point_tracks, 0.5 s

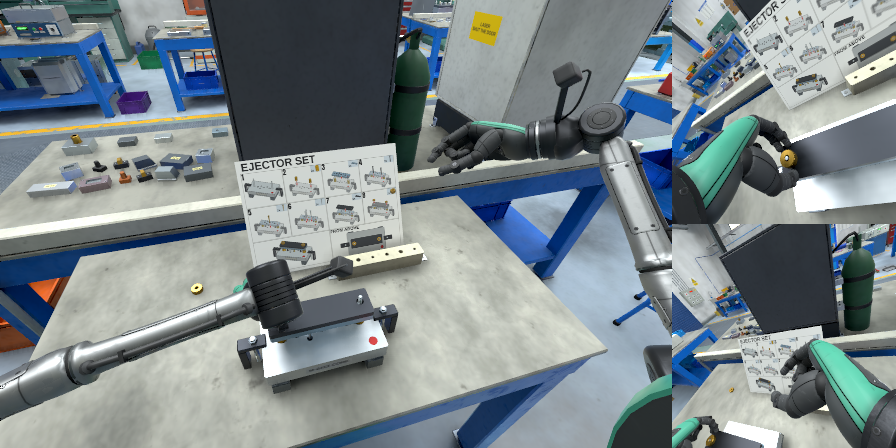R 185 -109 549, -83 51 23, -18 -64 75, 16, tips 15 25 124, 15 68 125, 6 44 74, -10 40 66, -22 39 60. L -108 164 560, 0 76 65, 47 57 -67, 36, tips 15 -21 124, 24 -72 125, 6 -72 125, -10 -40 66, -21 -39 59. Base. Head -15 39. Camera 636, 1 -76 -65
0: (503.4, 122.3, 0.521)
1: (443.6, 166.9, 0.536)
2: (434.9, 157.1, 0.562)
3: (0.015, 0.025, 0.124)
4: (0.015, 0.068, 0.125)
5: (0.006, 0.044, 0.074)
6: (-0.010, 0.040, 0.066)
7: (-0.022, 0.039, 0.060)
10: (266.2, 269.7, 0.482)
11: (281.2, 325.7, 0.542)
12: (270.5, 301.9, 0.579)
13: (0.015, -0.021, 0.124)
14: (0.024, -0.072, 0.125)
15: (0.006, -0.072, 0.125)
16: (-0.010, -0.040, 0.066)
17: (-0.021, -0.039, 0.059)
base: (0.000, 0.000, 0.000)
head: (-0.261, 0.682)

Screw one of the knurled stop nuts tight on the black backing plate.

0: (503.0, 122.2, 0.521)
1: (443.1, 166.8, 0.535)
2: (434.4, 157.1, 0.562)
3: (0.015, 0.026, 0.124)
4: (0.015, 0.069, 0.125)
6: (-0.010, 0.040, 0.065)
7: (-0.021, 0.039, 0.059)
10: (265.9, 270.0, 0.482)
11: (280.1, 325.7, 0.542)
12: (270.0, 302.9, 0.578)
13: (0.015, -0.023, 0.124)
14: (0.024, -0.069, 0.125)
15: (0.006, -0.070, 0.125)
head: (-0.261, 0.680)
